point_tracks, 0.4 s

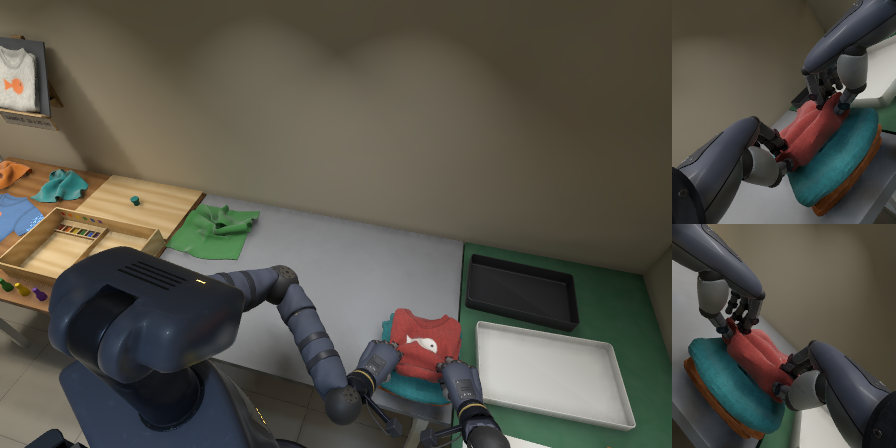R 252 361 912, 0 29 96, -8 -95 29, 3, tips 19 40 123, 22 60 127, 3 57 125, -12 51 122, -28 52 109. L 135 338 937, 27 34 90, -54 83 -15, 3, tips 16 -41 123, 20 -60 126, 3 -59 125, -13 -53 122, -28 -54 109. Base. Camera 1020, -2 -69 -72
0: (457.2, 381.5, 0.797)
1: (442.7, 381.6, 0.909)
2: (441.2, 371.1, 0.915)
3: (0.019, 0.040, 0.123)
4: (0.022, 0.060, 0.127)
5: (0.003, 0.057, 0.125)
6: (-0.012, 0.051, 0.122)
7: (-0.028, 0.052, 0.109)
10: (383.0, 361.7, 0.829)
11: (388.4, 367.1, 0.935)
12: (393.5, 358.5, 0.939)
13: (0.016, -0.041, 0.123)
14: (0.020, -0.060, 0.126)
15: (0.003, -0.059, 0.125)
16: (-0.013, -0.053, 0.122)
17: (-0.028, -0.054, 0.109)
base: (0.000, 0.000, 0.000)

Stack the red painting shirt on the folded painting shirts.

0: (456.1, 387.2, 0.800)
1: (441.6, 385.1, 0.913)
2: (440.3, 376.0, 0.919)
3: (0.018, 0.061, 0.114)
4: (0.020, 0.042, 0.120)
5: (0.004, 0.050, 0.122)
6: (-0.013, 0.051, 0.122)
10: (381.9, 367.0, 0.834)
11: (388.0, 370.6, 0.940)
12: (392.3, 363.3, 0.943)
13: (0.018, -0.061, 0.114)
14: (0.021, -0.045, 0.121)
15: (0.004, -0.051, 0.122)
16: (-0.013, -0.053, 0.121)
